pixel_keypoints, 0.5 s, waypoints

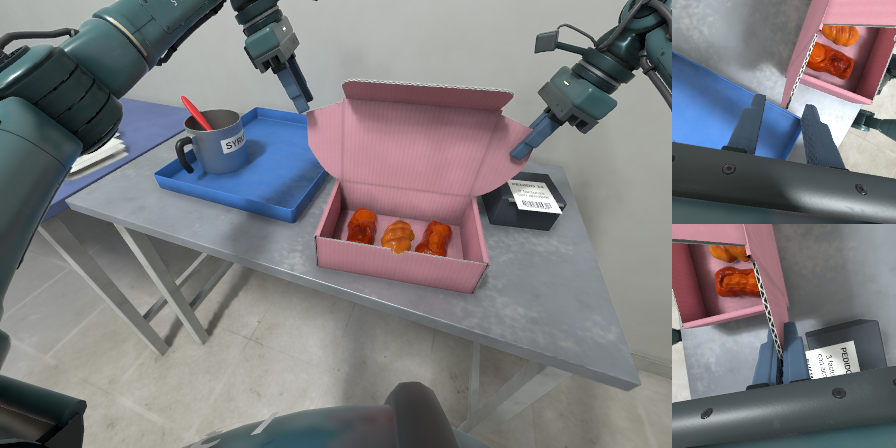R 309 -125 493, -39 62 68, 23 -65 72, 2. L -58 -221 521, 42 69 59, -9 68 -73, 36. Base. Camera 428, 0 -74 -68

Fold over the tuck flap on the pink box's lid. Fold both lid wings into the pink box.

R750288500682394496678383504 L444244555474352551479338531 B500500500
